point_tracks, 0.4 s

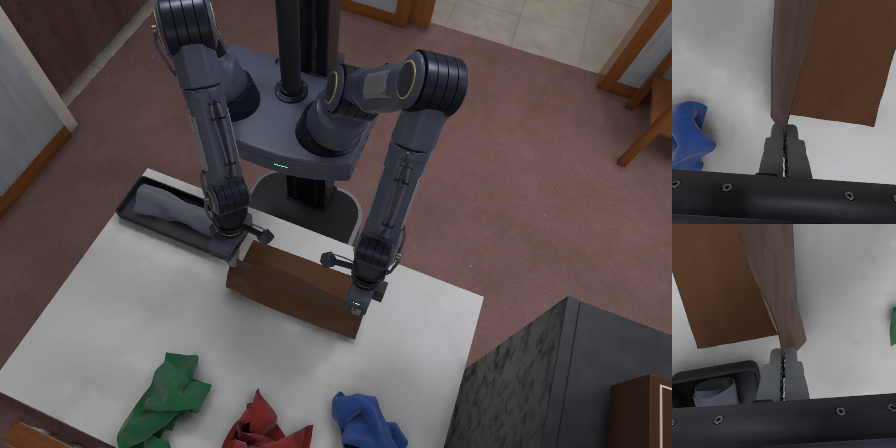R -239 84 1113, -12 63 77, -35 69 -63, 2. L 48 187 1071, -13 64 76, 35 -69 63, 2. Base. Camera 1940, 5 -47 -88
0: (230.0, 226.6, 1.021)
1: (234.6, 255.5, 1.120)
2: (230.0, 262.5, 1.106)
10: (365.6, 277.3, 0.979)
11: (357.8, 302.9, 1.078)
12: (354.7, 310.7, 1.064)
base: (0.000, 0.000, 0.000)

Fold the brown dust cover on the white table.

0: (241.1, 212.7, 1.056)
1: (241.9, 246.2, 1.146)
2: (237.9, 251.8, 1.132)
10: (372.2, 261.5, 1.014)
11: (362.1, 292.4, 1.104)
12: (359.6, 298.7, 1.090)
